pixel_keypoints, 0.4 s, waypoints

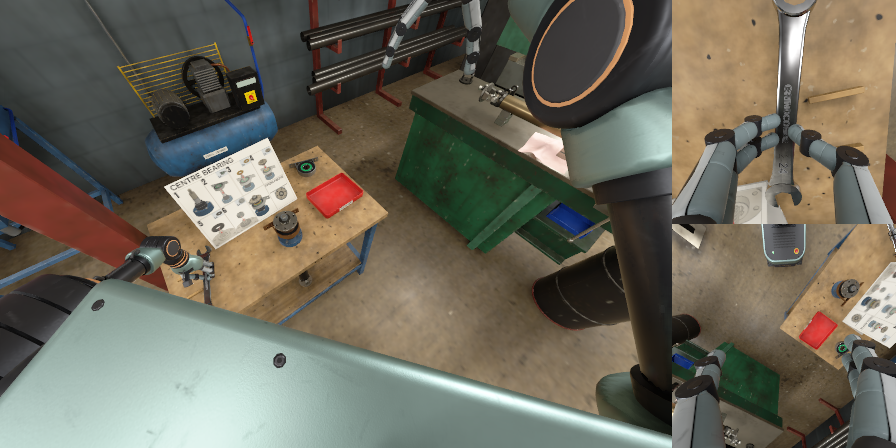R 169 -299 410, 0 54 84, -97 -20 13, 126, tips 0 -75 146, 12 74 147, -12 74 147. L -486 193 831, 4 53 85, -94 32 -16, 9, tips 0 13 143, 12 -12 145, -12 -13 145. Base. Camera 857, 0 -54 -84

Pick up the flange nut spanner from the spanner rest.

R620122499632262500551249499 L342559494360579496365576495t500478488i500520491m500519491 B500500500
